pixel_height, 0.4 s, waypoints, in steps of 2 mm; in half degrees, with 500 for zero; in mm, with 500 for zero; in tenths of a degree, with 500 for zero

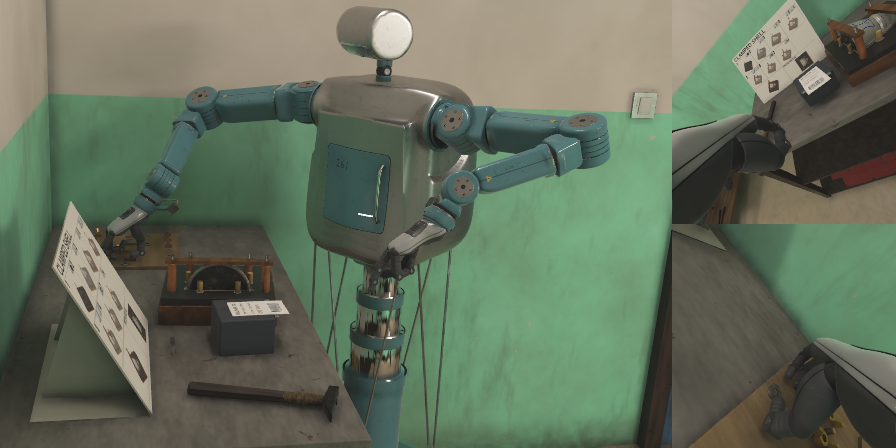R -494 677 2059, 0 100 -1, -87 0 -50, 18, tips 17 23 106, 17 70 107, 6 43 74. L 164 547 1600, 0 100 0, 87 0 49, 0, tips 33 -78 95, 29 -110 121, 5 -40 64. Base. Camera 1535, 2 26 97, 100 -6 0

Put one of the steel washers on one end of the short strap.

R123265422501500501500t500500500i500500500m500500500 L402286494t500500500i500500500m500500500
